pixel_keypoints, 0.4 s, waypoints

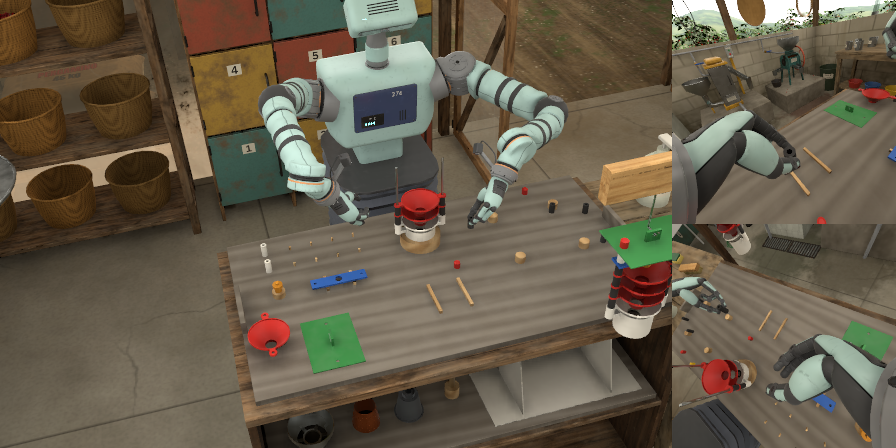R 57 -44 1695, 39 -15 91, 42 91 -3, 18, tips 13 24 105, 20 54 105, 5 55 105. L 326 -12 1751, -51 67 54, 3 -62 79, 4, tips 13 -28 105, 14 -51 105, 6 -36 56. Base. Camera 1306, -8 -78 -62

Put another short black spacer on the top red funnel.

R504481500520457500528483500t500499500i500500500m501500500 L645359506616401515614406519t501495499i501505499m500500501 B500500500
